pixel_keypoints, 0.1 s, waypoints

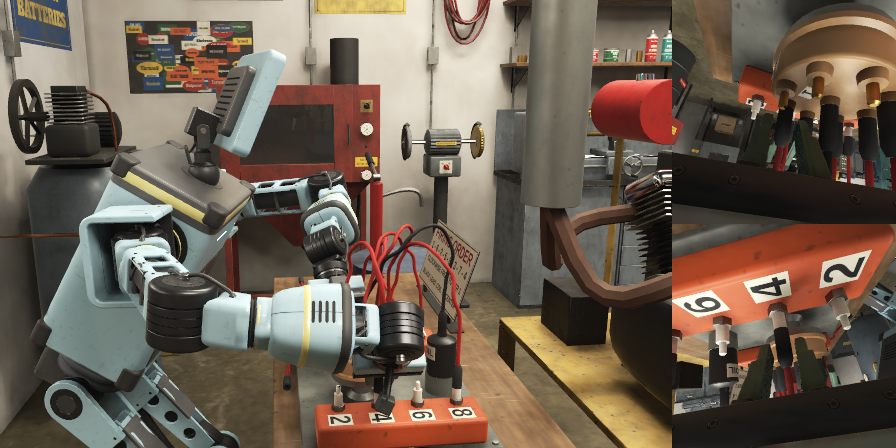R 74 263 1047, -7 53 85, -99 3 -10, 25. L 18 218 1158, 20 83 -52, 96 -6 26, 25. Base. Camera 1407, -1 -98 -22

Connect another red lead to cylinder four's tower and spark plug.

R552691500 L496586499520667500497671500 B500500500
